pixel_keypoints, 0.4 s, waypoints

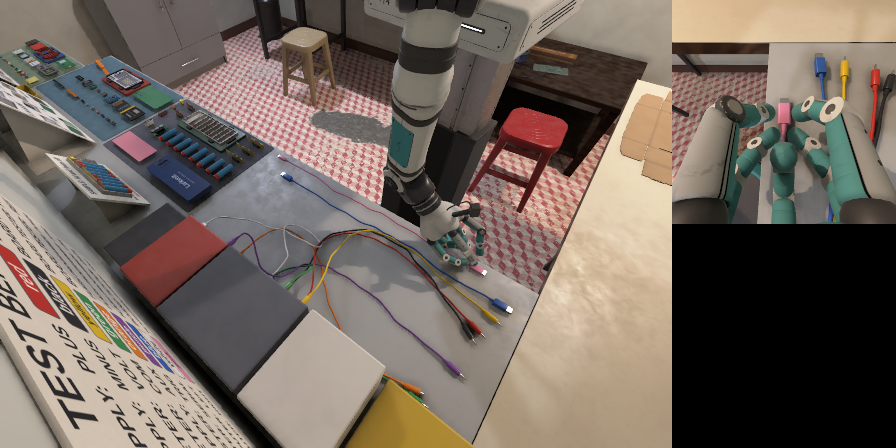R 305 75 731, 63 75 20, -74 50 44, 25, tips 0 -29 147, 26 -9 146, 7 10 147, 12 -17 93, -11 -4 147. Base. Camera 669, -3 -60 -80

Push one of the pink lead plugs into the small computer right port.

R602498512638549514623560509t500500500i500500500m500499500r500500500l500500500 B500500500
